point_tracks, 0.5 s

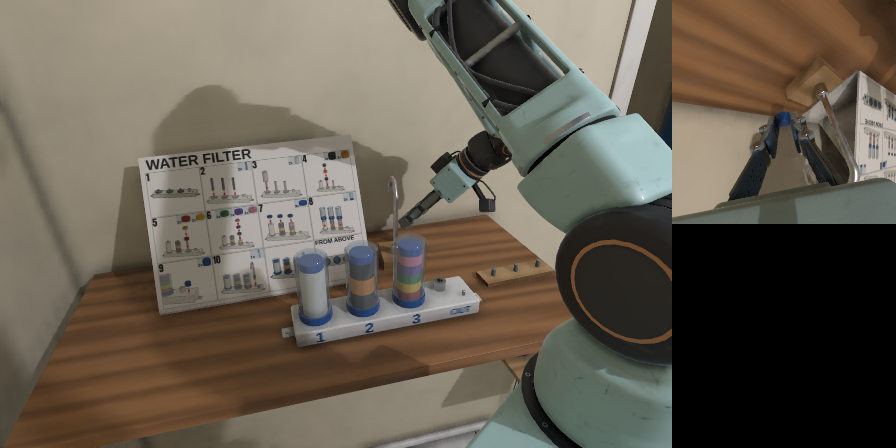R 166 -15 925, -49 52 70, -58 42 -70, 21. Base. Camera 1367, -5 -88 -47
0: (446.2, 184.6, 0.840)
1: (413.8, 212.5, 0.939)
2: (405.6, 219.9, 0.911)
base: (0.000, 0.000, 0.000)

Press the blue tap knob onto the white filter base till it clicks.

0: (486.0, 198.7, 0.737)
1: (440.2, 232.5, 0.822)
2: (436.7, 240.1, 0.798)
